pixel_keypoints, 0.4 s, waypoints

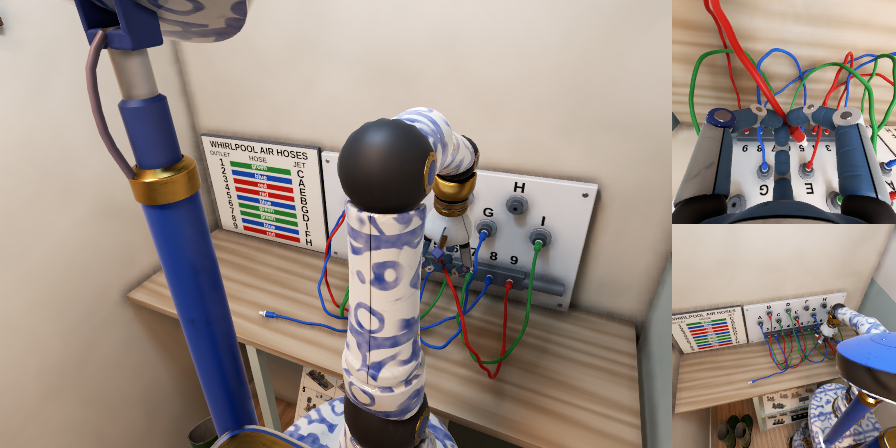R 216 88 882, 8 79 61, -60 -45 66, 5, tips 0 -10 132, 11 5 133, -9 2 133. Base. Camera 1655, -7 -86 -50

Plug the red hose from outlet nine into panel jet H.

R661447534659525532653516529t500510493i483491487m516494487
